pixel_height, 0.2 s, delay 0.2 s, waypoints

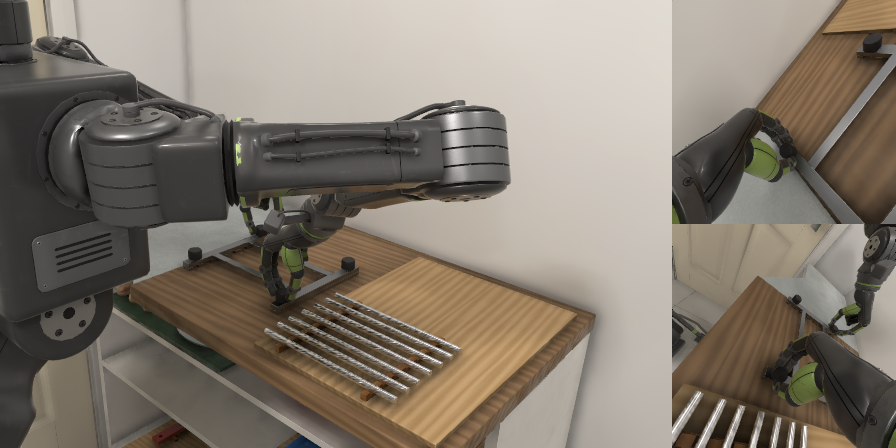R -66 490 930, 0 100 0, -68 0 74, 18, tips 15 30 123, 24 63 125, 6 64 124, -9 41 57, -21 40 52. L -133 492 1209, -1 100 -1, -88 -1 -48, 19, tips 15 -29 124, 24 -62 126, 6 -63 125, -10 -40 58, -21 -40 52. Base. Camera 524, 1 37 93, 100 -4 0

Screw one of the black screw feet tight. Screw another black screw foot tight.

R283290035500535500485t502513496i498492498m500493497r499502498l500501500 L261225035500542500486t500494499i499504499m500504498r500498499l500500500 B500500501
